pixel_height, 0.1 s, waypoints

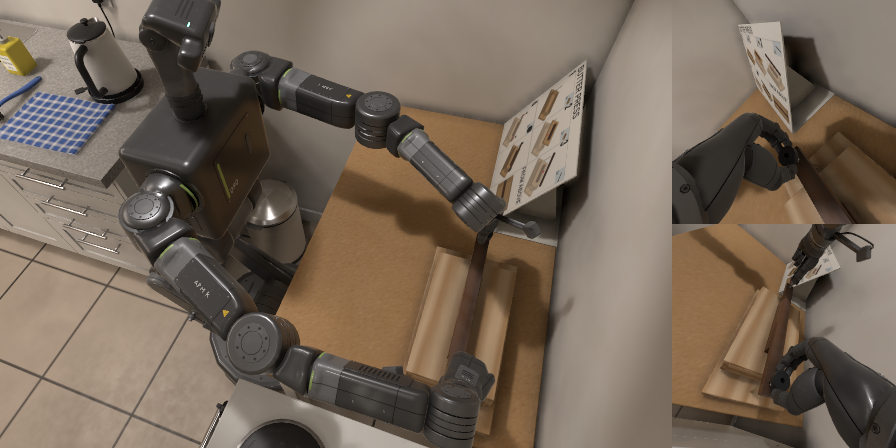R 157 883 253, 0 100 0, 53 0 85, 23, tips 15 26 124, 23 65 125, 6 65 125, -10 42 56, -22 42 51. L 279 882 592, -1 100 -2, -52 -2 -85, 22, tips 16 -27 124, 24 -65 126, 6 -63 125, -10 -43 56, -22 -42 51. Base. Camera 1045, -5 81 58, 100 6 0

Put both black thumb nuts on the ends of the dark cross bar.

R451386157501500500485t501520494i499491497m500489495r500500500l501499501 L484233158500500500486t502478493i498512496m500510496r500500500l501501501 B500500500
